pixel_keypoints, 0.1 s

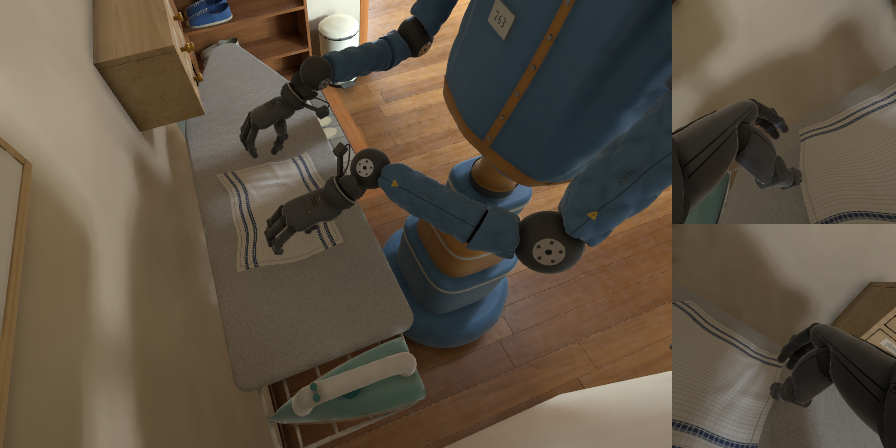R -176 -182 878, -22 65 73, -92 11 -38, 32, tips 17 23 123, 26 71 124, 6 71 124, -15 71 121. L -92 18 738, -28 55 78, 86 -21 46, 60, tips 17 -9 123, 27 -85 125, 6 -85 124, -16 -85 121. Camera 1606, -4 -52 -86

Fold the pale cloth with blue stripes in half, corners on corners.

R433328500440390504417391500t500499501i500500500m500500500r500500500 L465456530470503522437512532t500499500i500500500m500500500r500500500
